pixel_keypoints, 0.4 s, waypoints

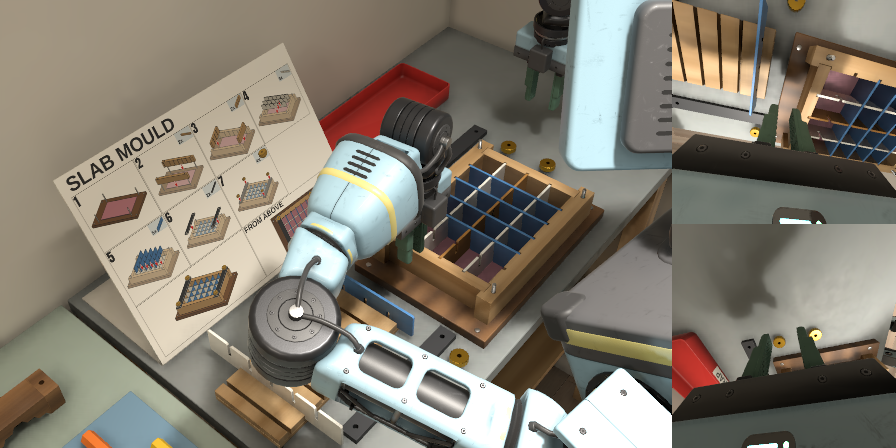R 357 -219 1457, 2 72 69, 76 44 -48, 36. L 106 34 1187, 3 72 70, 65 -54 53, 17. Base. Camera 971, -2 -71 -70

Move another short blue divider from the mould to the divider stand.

R715220500 L648398547648481544633501545 B500500500
